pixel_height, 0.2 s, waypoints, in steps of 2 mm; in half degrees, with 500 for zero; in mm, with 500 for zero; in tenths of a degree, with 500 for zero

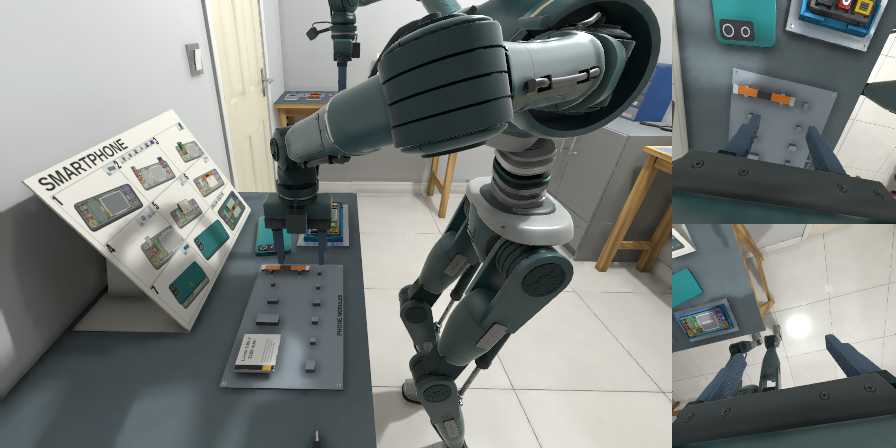R 19 149 1005, 0 100 0, 3 0 100, 110. L -63 367 510, 0 100 1, 100 0 -2, 64. Base. Camera 1280, 0 50 86, 100 0 0

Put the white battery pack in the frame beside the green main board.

R342087566 L289275457499500500500
